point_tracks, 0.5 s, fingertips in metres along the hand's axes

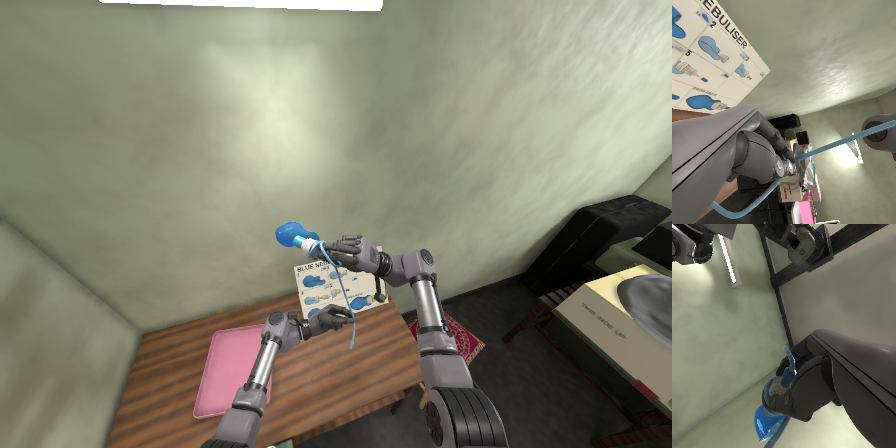R -28 76 542, -98 -12 13, -7 -43 -90, 26, tips 15 25 125, 22 65 125, 5 68 126, -12 43 56, -28 40 51. L 48 298 712, 94 -1 -35, -33 33 -89, 0, tips 15 -37 126, 21 -54 126, 5 -51 127, -12 -43 56, -28 -40 51. Base. Head 6 40. Camera 1028, 0 -77 -64
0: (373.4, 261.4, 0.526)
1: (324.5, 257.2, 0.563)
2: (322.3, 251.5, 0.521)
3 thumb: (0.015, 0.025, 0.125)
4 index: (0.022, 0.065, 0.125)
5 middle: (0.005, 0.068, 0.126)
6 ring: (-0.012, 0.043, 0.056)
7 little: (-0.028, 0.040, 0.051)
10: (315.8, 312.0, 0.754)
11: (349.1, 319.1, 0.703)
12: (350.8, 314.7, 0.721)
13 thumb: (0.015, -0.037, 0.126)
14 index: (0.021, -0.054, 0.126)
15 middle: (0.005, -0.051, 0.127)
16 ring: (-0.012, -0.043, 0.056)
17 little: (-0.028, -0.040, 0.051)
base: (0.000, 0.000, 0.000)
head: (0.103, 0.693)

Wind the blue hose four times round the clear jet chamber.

0: (372.1, 256.0, 0.566)
1: (336.6, 249.1, 0.647)
2: (331.0, 246.1, 0.623)
3 thumb: (0.019, 0.062, 0.111)
4 index: (0.021, 0.048, 0.119)
5 middle: (0.005, 0.049, 0.118)
7 little: (-0.027, 0.040, 0.051)
10: (305.7, 315.7, 0.780)
11: (338.8, 322.4, 0.743)
12: (340.1, 318.8, 0.762)
13 thumb: (0.016, -0.055, 0.120)
14 index: (0.020, -0.045, 0.123)
15 middle: (0.005, -0.043, 0.123)
17 little: (-0.027, -0.039, 0.051)
head: (0.101, 0.694)
